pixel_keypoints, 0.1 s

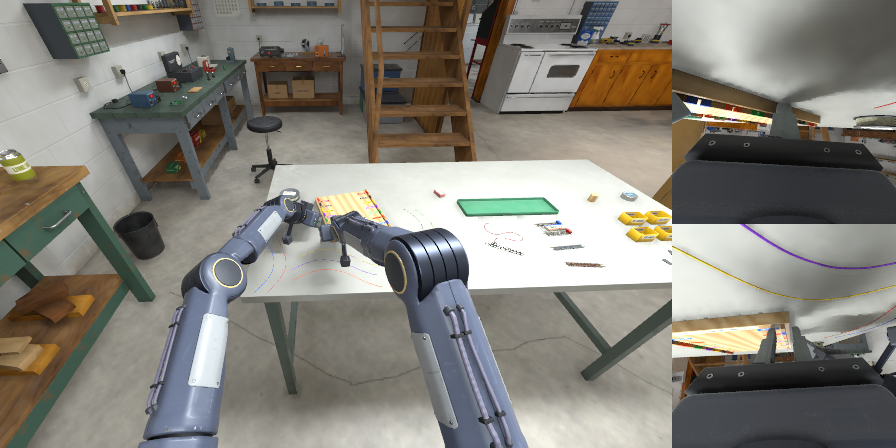R -9 30 902, -19 10 98, -97 16 -20, 22. L -65 -19 991, 44 10 89, -83 -33 45, 0. Camera 627, 0 -78 -63

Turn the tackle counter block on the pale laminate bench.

R506502486504508487492511488 L461480487476488491483491486
